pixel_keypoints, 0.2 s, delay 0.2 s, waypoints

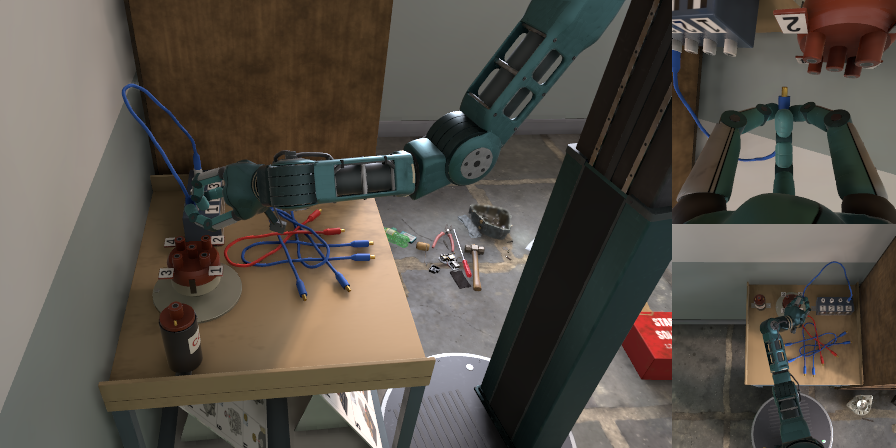R -241 -38 899, -90 16 41, -36 29 -89, 10, tips 0 -14 154, 11 6 148, 12 -7 130. Base. Camera 705, 5 -79 -62

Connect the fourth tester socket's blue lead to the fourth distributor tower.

R405470487348486481339490485t500524486i479488484m500500500 B500500500
